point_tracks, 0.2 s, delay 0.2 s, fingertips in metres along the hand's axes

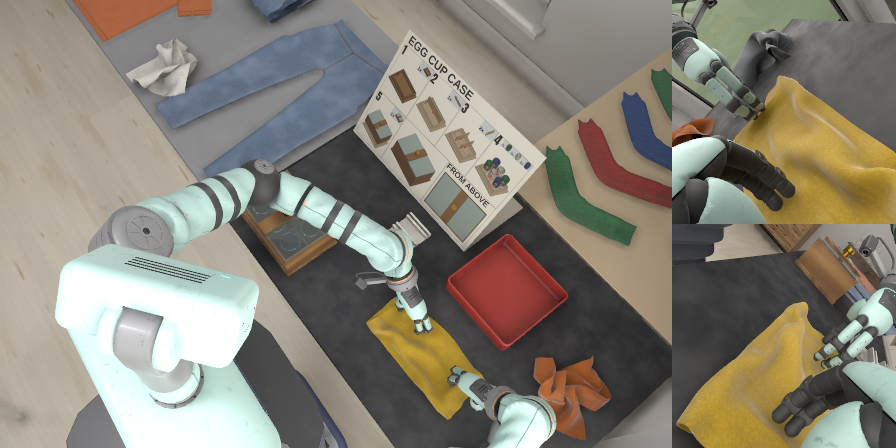R 258 344 1164, -1 41 91, -59 -74 32, 42, tips 13 12 104, 18 67 106, 3 67 105. L 159 205 1239, 2 46 89, -62 -69 37, 47, tips 12 -9 104, 18 -68 105, 4 -68 105. Base. Camera 1228, 0 -43 -90
0: (476.1, 382.9, 1.055)
1: (472.5, 405.1, 1.154)
2: (452.1, 379.6, 1.174)
3 thumb: (0.013, 0.012, 0.104)
4 index: (0.018, 0.067, 0.106)
5 middle: (0.003, 0.067, 0.105)
10: (414.1, 298.9, 1.132)
11: (398.4, 306.4, 1.251)
12: (419.2, 329.5, 1.227)
13 thumb: (0.012, -0.009, 0.104)
14 index: (0.018, -0.068, 0.105)
15 middle: (0.004, -0.068, 0.105)
base: (0.000, 0.000, 0.000)

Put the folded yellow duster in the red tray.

0: (479.2, 368.9, 1.043)
1: (475.2, 392.6, 1.142)
2: (454.5, 367.0, 1.162)
10: (412.1, 302.4, 1.104)
11: (397.0, 310.8, 1.222)
12: (416.5, 332.9, 1.199)
13 thumb: (0.013, -0.012, 0.104)
14 index: (0.018, -0.066, 0.105)
15 middle: (0.004, -0.066, 0.105)
